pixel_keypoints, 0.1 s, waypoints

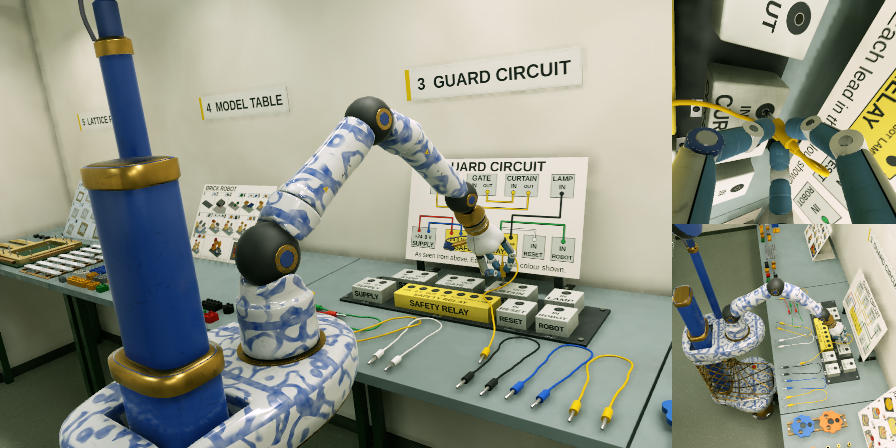R 416 110 1409, 51 69 52, 58 -72 38, 13, tips 0 -17 146, 12 3 147, -13 3 147. Base. Camera 1322, -12 -96 -24

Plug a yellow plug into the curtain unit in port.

R644516501658572499666555501t500499500i501501500m499500500 B500500501
